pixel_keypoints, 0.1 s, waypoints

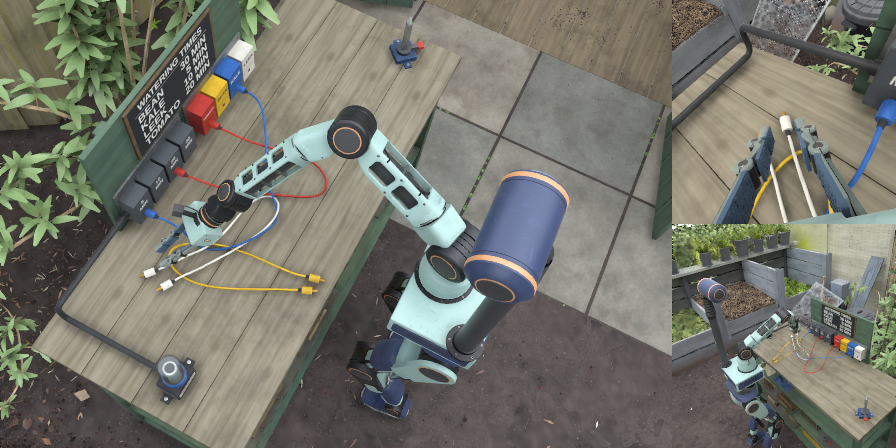R -438 77 1800, -71 51 49, -36 -85 37, 31. Base. Camera 1777, 6 -42 -90

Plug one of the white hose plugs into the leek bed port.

R355517510331565509324540509 B500500500
